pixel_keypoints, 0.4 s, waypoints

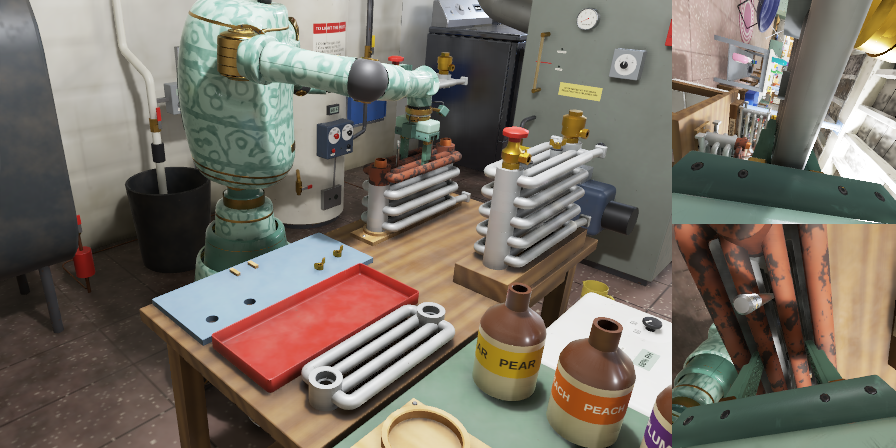R 210 -164 1474, -2 91 41, 70 31 -64, 58. L 303 -480 1881, 70 28 -65, 1 -92 -39, 23. Base. Camera 631, 2 -91 -42

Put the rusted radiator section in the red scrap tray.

R580341499566403496585412502 L560282498587282500586291495 B500500500
